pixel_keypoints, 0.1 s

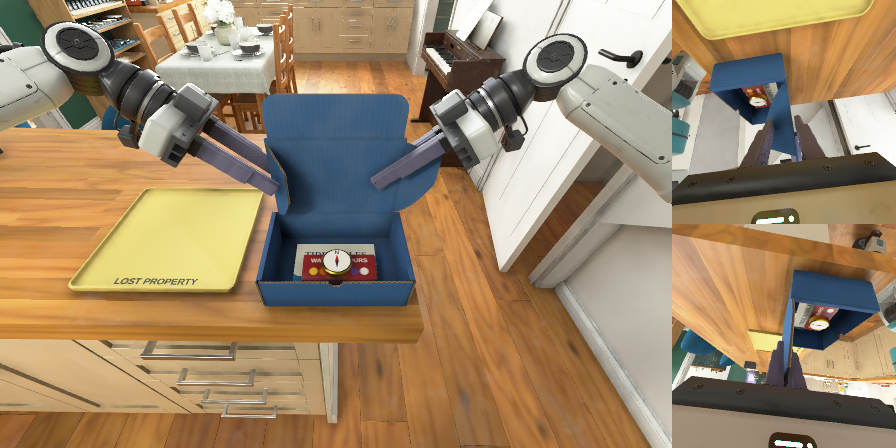R 74 -77 469, -77 46 45, 0 70 -71, 2. L -103 -76 449, 76 46 45, 0 -71 71, 39. Base. Head 0 45. Camera 428, 0 -71 -71

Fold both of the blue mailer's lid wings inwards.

R608367498541427495542435503 L379358511450417489447434532 B500500500
